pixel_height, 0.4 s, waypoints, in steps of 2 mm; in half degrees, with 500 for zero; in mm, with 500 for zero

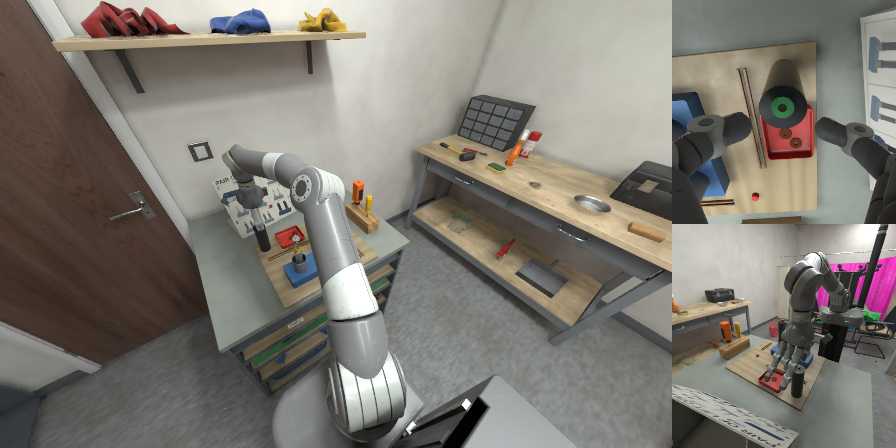R -324 630 699, 1 100 -1, -41 1 91, 56, tips 0 -41 163, 30 119 162, 0 38 166, -30 123 159. Camera 1658, 0 68 74, 100 0 0

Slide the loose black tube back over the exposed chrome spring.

R258222511500500500501t500500500i500501498m500500500r500502498
